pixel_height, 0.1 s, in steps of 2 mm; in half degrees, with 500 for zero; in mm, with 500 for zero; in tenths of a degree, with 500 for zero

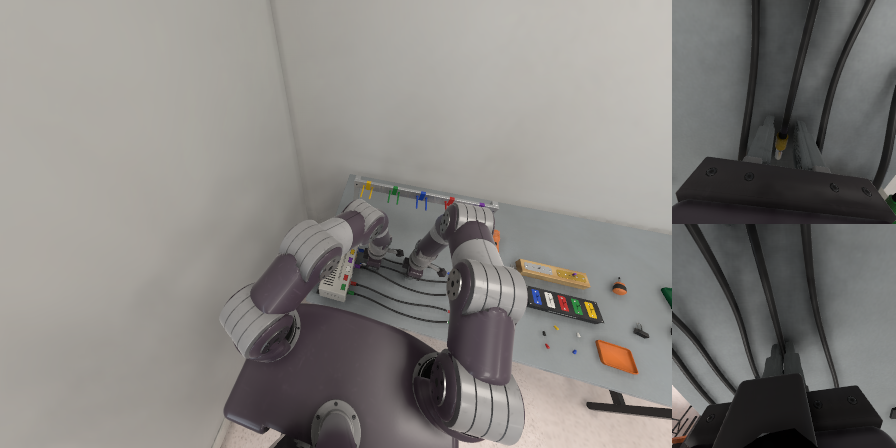R 303 889 361, 0 100 0, 32 0 95, 7. L 155 892 405, 0 100 0, -27 0 -96, 28. Base. Camera 1688, 0 82 57, 100 0 0

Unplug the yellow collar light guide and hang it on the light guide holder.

R409272409500500500493 L372263407 B500500500
